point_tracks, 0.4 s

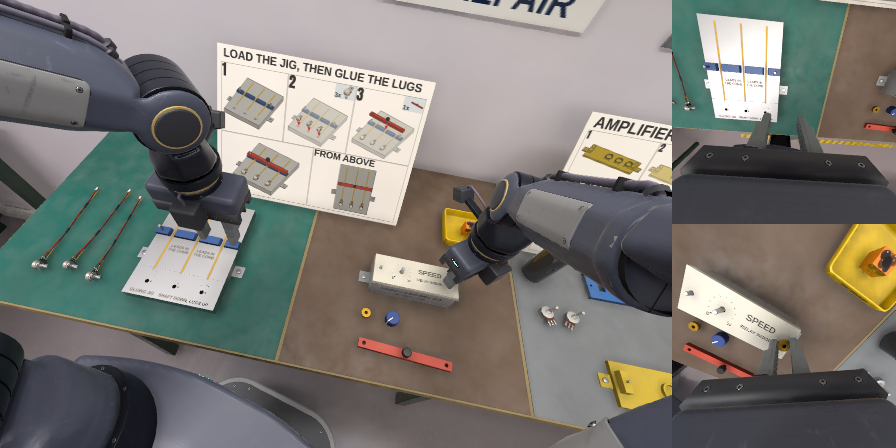R 220 100 564, -8 56 83, 90 -31 30, 16. L -179 14 471, -8 56 83, 98 20 -4, 37. Base. Camera 575, 8 -56 -83
0: (486.9, 244.9, 0.465)
1: (446.9, 281.2, 0.558)
2: (462.4, 274.0, 0.569)
10: (194.8, 179.1, 0.371)
11: (235.7, 235.7, 0.470)
12: (199.9, 228.3, 0.472)
base: (0.000, 0.000, 0.000)

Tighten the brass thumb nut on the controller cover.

0: (486.4, 244.7, 0.466)
1: (443.0, 282.4, 0.557)
2: (465.3, 272.6, 0.572)
10: (195.0, 179.3, 0.371)
11: (235.9, 235.8, 0.470)
12: (200.1, 228.4, 0.472)
